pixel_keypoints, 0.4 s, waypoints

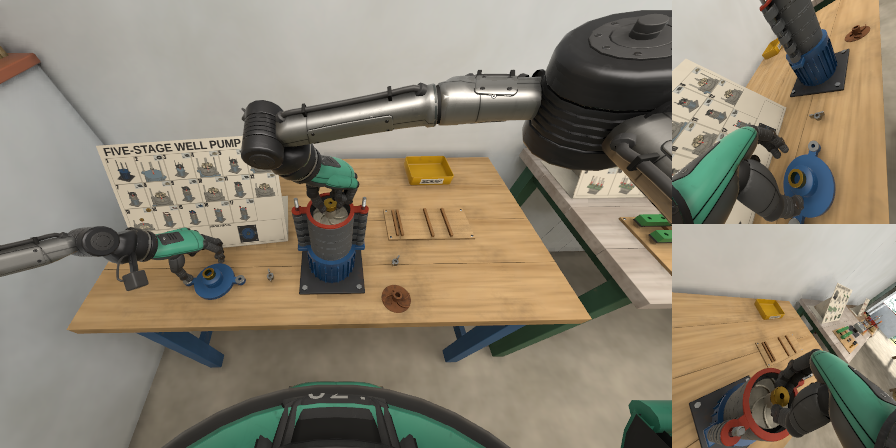R -11 -42 508, -1 62 78, 83 -43 35, 19, tips 14 28 124, 24 63 125, 6 62 125, -10 43 56, -22 42 51. L -317 103 608, 0 63 77, -70 55 -45, 61, tips 15 -9 124, 24 -85 125, 6 -85 125, -10 -40 66, -21 -39 60. Base. Head 0 49. Camera 622, 0 -62 -78

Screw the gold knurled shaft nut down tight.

R493393502487467514500468487t503519494i498491497m500489495r500500500l501499500 L344518500351579497384545503t500500500i500500500m500500500r500500500l501500500 B500500500
